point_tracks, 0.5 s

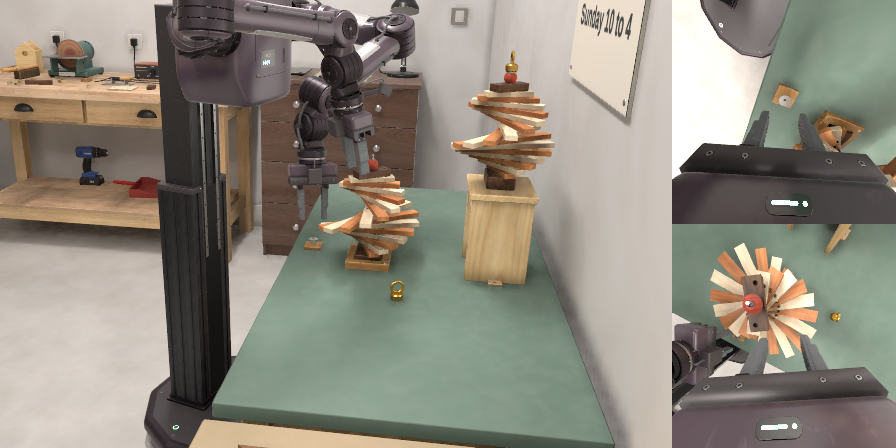R 45 -124 1453, 16 89 43, 45 32 -83, 46. L -55 -23 1634, 1 98 19, 98 -4 18, 41. Base. Camera 627, 2 -94 -34
0: (347.7, 109.7, 1.401)
1: (349.1, 160.3, 1.480)
2: (364.0, 168.1, 1.425)
10: (311.2, 162.8, 1.611)
11: (324.7, 212.7, 1.639)
12: (299.3, 213.8, 1.628)
base: (0.000, 0.000, 0.000)

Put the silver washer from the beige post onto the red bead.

0: (369.6, 155.1, 1.339)
1: (358.7, 208.0, 1.409)
2: (381.0, 216.7, 1.362)
10: (311.8, 169.9, 1.618)
11: (325.2, 219.5, 1.646)
12: (299.9, 220.6, 1.635)
